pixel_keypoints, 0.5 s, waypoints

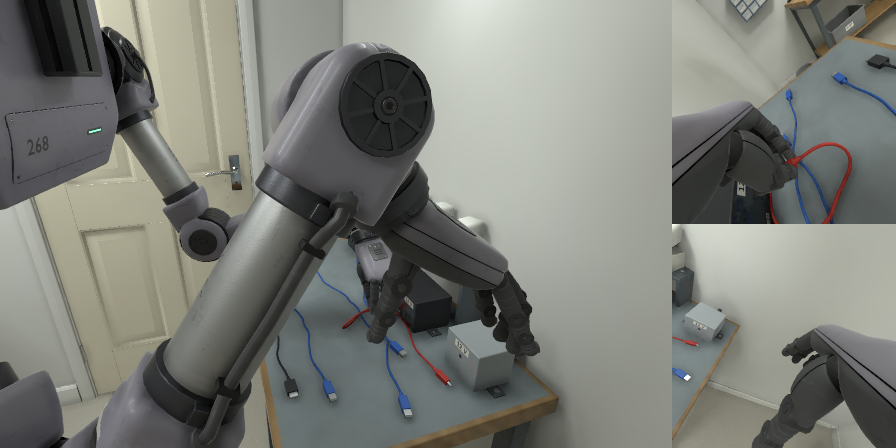R 97 98 343, 0 93 37, 99 -4 11, 96, tips 15 -12 123, 26 105 124, 5 106 125, -16 106 122, -40 102 103. L 81 176 776, 6 93 35, -36 -31 88, 5, tips 15 -36 124, 21 -56 126, 5 -56 125, -12 -43 56, -28 -40 50. Base. Camera 514, 0 -93 -37

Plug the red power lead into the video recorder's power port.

R615474500541658500657645501 L554551503553622498556629505t506464481i498522490m500518490r500500500l500500500
